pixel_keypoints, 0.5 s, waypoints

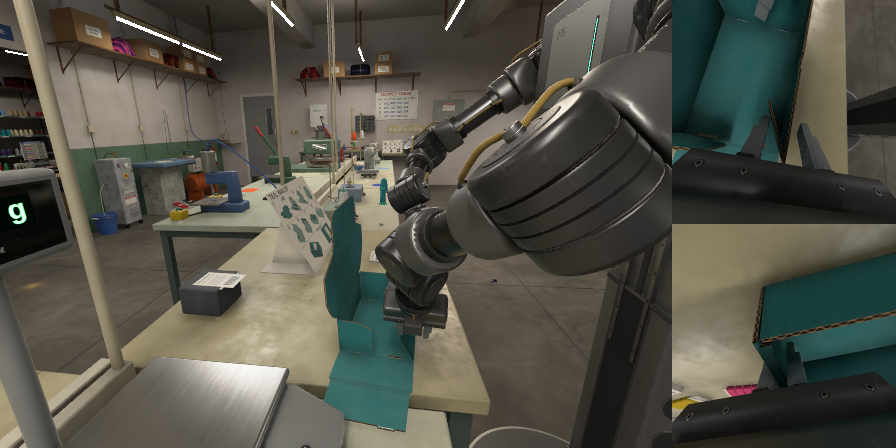R 143 177 871, -34 87 36, -26 28 -92, 9. L 159 217 665, 15 66 73, 96 7 -26, 39. Base. Camera 454, -3 -96 -28

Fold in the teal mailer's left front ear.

R570544502552596497551601507 L578613505582656512571654497 B500500500
